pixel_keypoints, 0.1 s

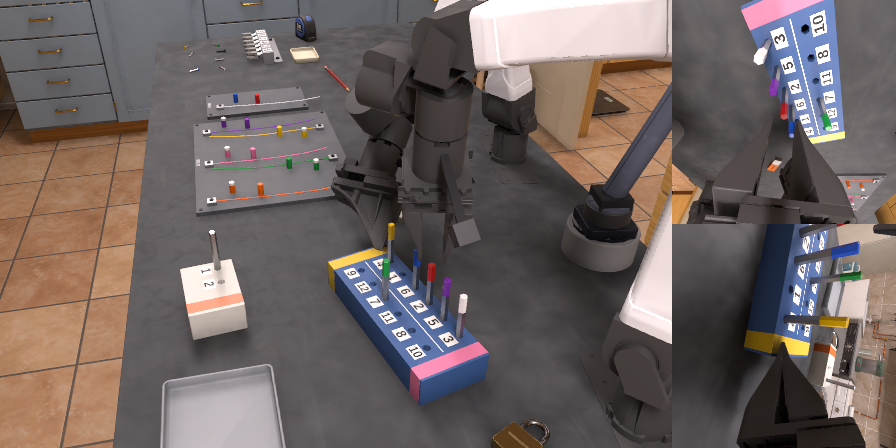R 62 26 869, -35 88 -33, -25 -43 -87, 0. L 113 33 728, 3 73 68, -100 -3 8, 26. Camera 555, -2 -83 -56

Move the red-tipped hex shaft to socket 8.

R570417500 L603435513578552511610553512
